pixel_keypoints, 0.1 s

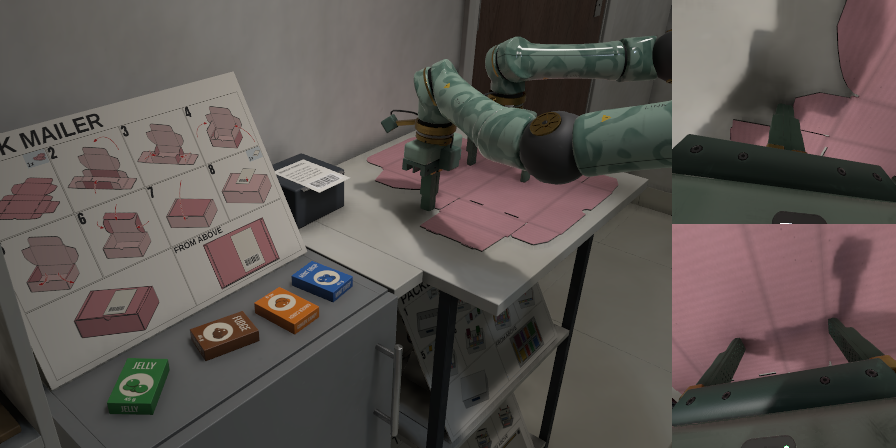R 320 -113 1284, 1 87 49, -74 -33 59, 109. L 164 -38 1156, -2 89 46, 67 -33 66, 0. Base. Camera 542, -1 -87 -49

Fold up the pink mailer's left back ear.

R667333503690433502631404504 L597371502595462502588467502 B500500500
